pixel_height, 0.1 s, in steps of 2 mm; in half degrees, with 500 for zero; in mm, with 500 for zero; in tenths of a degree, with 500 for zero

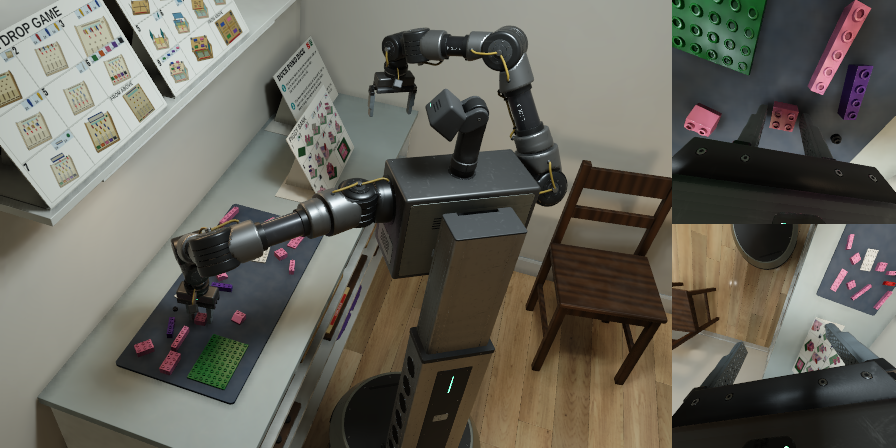R 225 968 1648, 0 100 0, -97 0 -22, 110. L -309 1439 1209, 0 100 0, -98 0 18, 46. Base. Camera 2266, 4 66 75, 100 -6 0

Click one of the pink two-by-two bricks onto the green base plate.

L200316414499500500460 B500500500
